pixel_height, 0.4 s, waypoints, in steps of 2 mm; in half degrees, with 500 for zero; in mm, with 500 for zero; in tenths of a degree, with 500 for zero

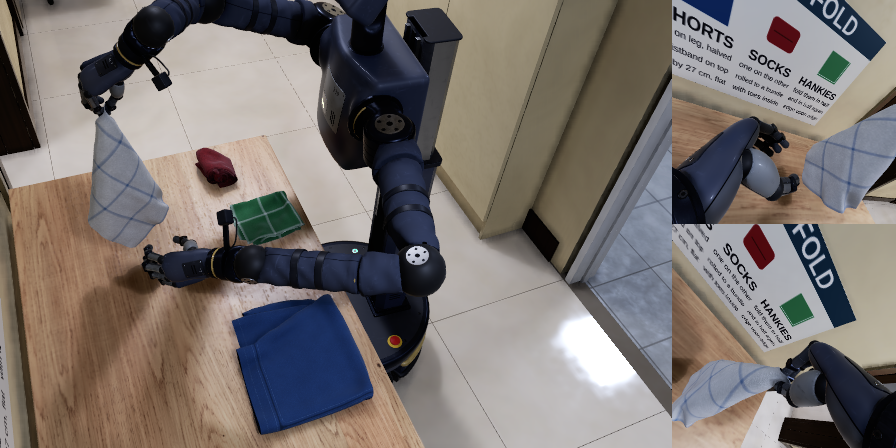R -408 841 1039, -18 95 25, -88 -4 -48, 0, tips 17 44 123, 23 52 126, 8 50 127, -13 47 122, -27 48 109. L -284 1036 857, -52 42 75, 82 0 57, 42, tips 15 -19 124, 21 -75 125, 4 -75 125, -12 -76 122, -28 -78 109. Base. Camera 2046, 5 74 67, 100 -6 0

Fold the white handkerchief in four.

R103109604500500500500t502529484i495480491m497489494r500500500l500500500 L163245505500500500499t500500500i500501500m500500500r500500500l500500500 B500500500
